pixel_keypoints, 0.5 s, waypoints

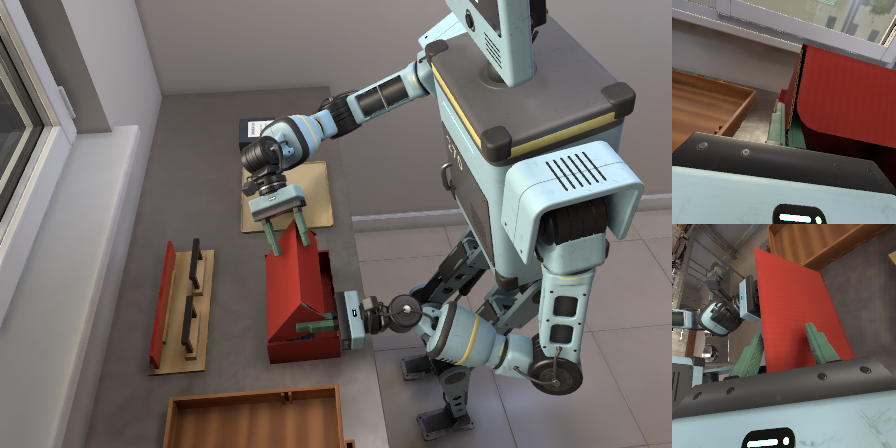R -96 47 1127, 32 94 -9, -92 33 23, 58. L -69 204 1056, -99 9 -10, -13 -73 67, 1. Base. Camera 1841, 0 -68 -73

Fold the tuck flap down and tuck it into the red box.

R438454501469524502440539500 L522640501464640506466663496
